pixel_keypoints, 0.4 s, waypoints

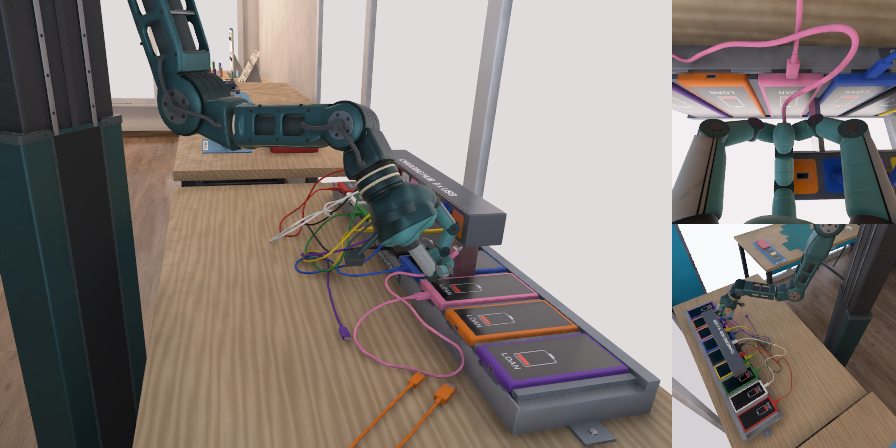R 168 53 744, 68 59 44, 12 -68 72, 16, tips 0 -13 135, 14 8 136, 18 -10 118. Base. Camera 412, 4 -93 -36

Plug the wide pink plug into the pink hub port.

R564471496617560494615530499t500522482i470482467m500500500 B500500500
